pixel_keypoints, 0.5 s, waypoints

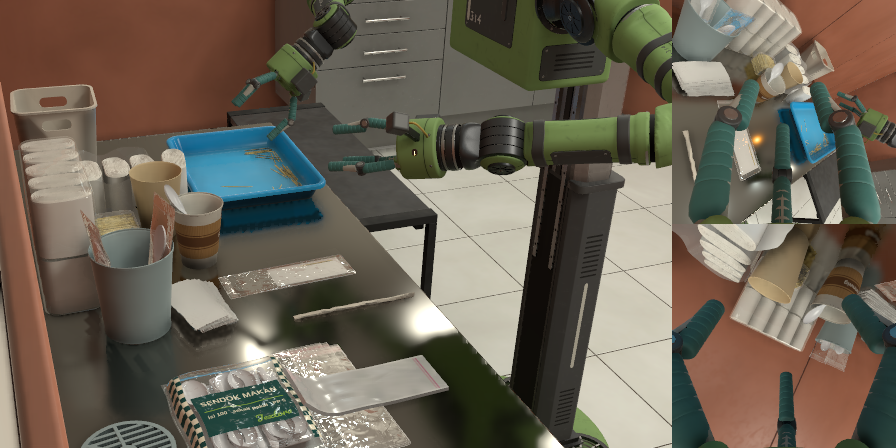R -163 -195 1615, -71 71 -1, 69 69 22, 102. L 10 -102 1272, -93 1 37, -8 -98 -18, 51. Camera 772, 3 -89 -46

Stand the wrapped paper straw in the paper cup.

R456269500385300500434375501 L600461587519471540528520554
